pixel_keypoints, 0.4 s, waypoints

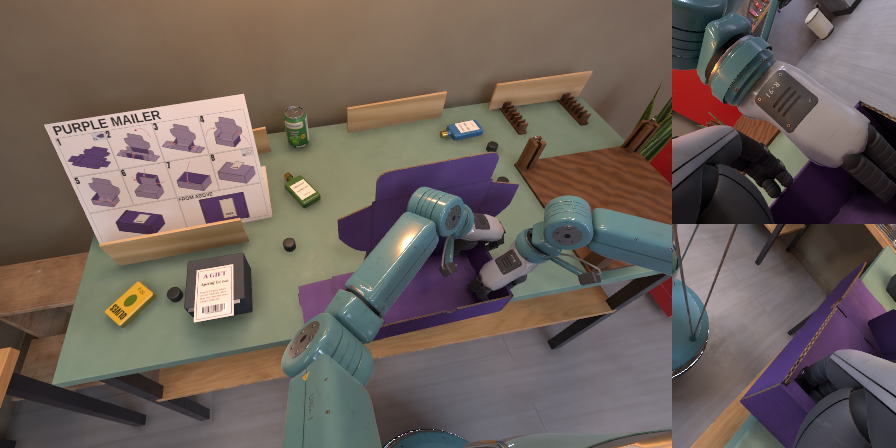R 342 136 741, 30 46 84, -92 36 14, 40, tips 15 22 124, 21 80 125, 5 73 125. L 283 51 730, 10 43 90, -97 25 -1, 52, tips 15 -13 124, 21 -80 125, 4 -81 125. Base. Camera 1517, -4 -59 -81

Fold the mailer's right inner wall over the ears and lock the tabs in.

R666564500676585499645601501t499500500i500511500m499497500 L645506526614548519641539523t500500500i501501500m500509500
